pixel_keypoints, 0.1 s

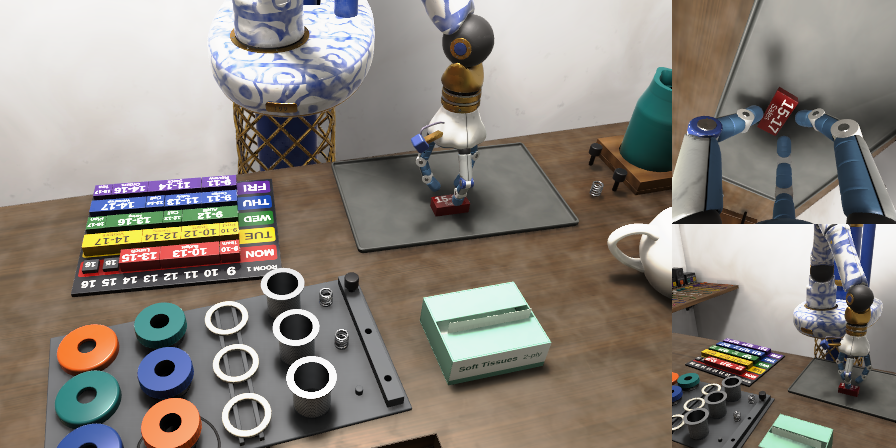R 193 -65 1074, 0 80 60, -21 -58 78, 39, tips 0 -36 147, 20 12 147, -20 12 147. Base. Camera 706, 1 -75 -66

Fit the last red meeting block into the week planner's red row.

R619347501617456503606430499i501500500m500500500 B500500500
